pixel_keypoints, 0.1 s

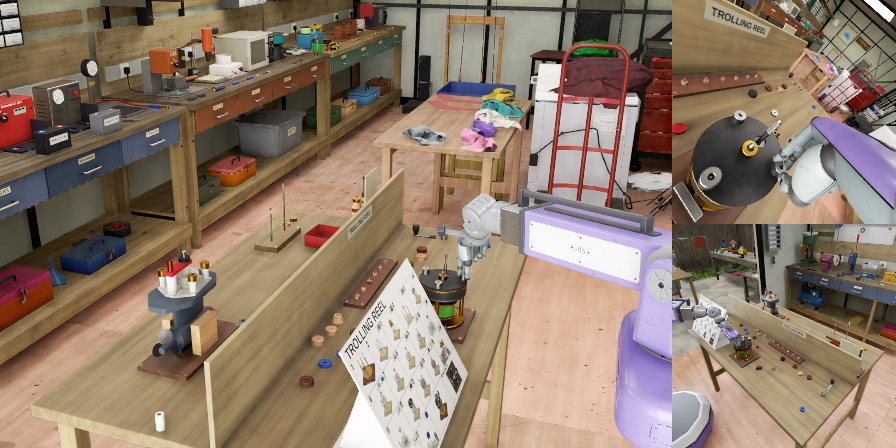R 318 123 1807, -1 94 35, 8 -35 94, 5, tips 6 39 119, 24 59 122, 6 58 122, -8 29 69, -17 30 59. Base. Camera 907, 0 -93 -36

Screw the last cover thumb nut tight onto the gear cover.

R629504499624573503627569497t515507498i499497499m500494497r500499496l500501499 B500500500
